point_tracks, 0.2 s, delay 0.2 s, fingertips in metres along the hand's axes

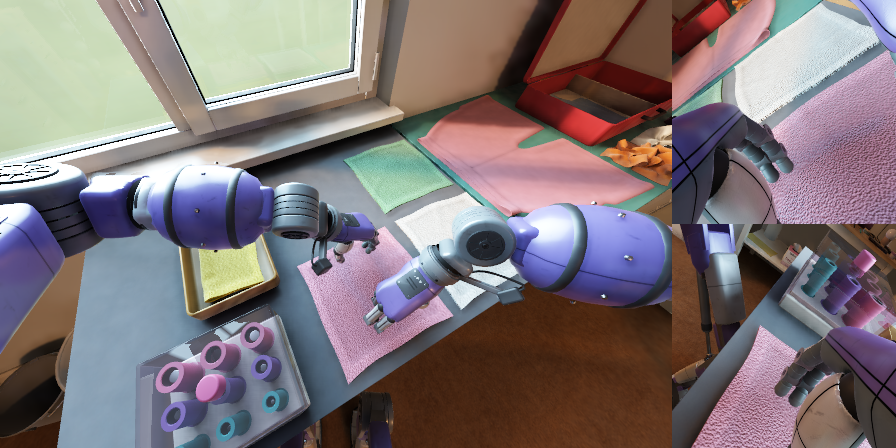R 110 175 434, -1 57 82, -90 36 -26, 52, tips 15 13 125, 24 80 125, 6 80 126, -10 40 66. L 42 65 511, 1 57 82, -89 37 -25, 51, tips 15 -14 125, 23 -79 125, 6 -80 126, -10 -40 66. Base. Head 0 55. Camera 494, 0 -57 -82
0: (409.2, 294.0, 0.335)
1: (406.8, 304.9, 0.443)
2: (376.1, 322.1, 0.424)
3 thumb: (0.015, 0.013, 0.125)
4 index: (0.024, 0.080, 0.125)
5 middle: (0.006, 0.080, 0.126)
6 ring: (-0.010, 0.040, 0.066)
10: (357.7, 221.3, 0.412)
11: (339.8, 258.0, 0.502)
12: (366.9, 245.4, 0.520)
13 thumb: (0.015, -0.014, 0.125)
14 index: (0.023, -0.079, 0.125)
15 middle: (0.006, -0.080, 0.126)
16 ring: (-0.010, -0.040, 0.066)
base: (0.000, 0.000, 0.000)
head: (-0.002, 0.961)

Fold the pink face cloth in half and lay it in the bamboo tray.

0: (406.6, 298.9, 0.351)
1: (404.9, 308.3, 0.459)
2: (375.1, 325.1, 0.440)
10: (356.9, 227.7, 0.428)
11: (340.3, 262.2, 0.518)
12: (366.4, 249.7, 0.535)
14 index: (0.023, -0.080, 0.125)
head: (-0.005, 0.960)
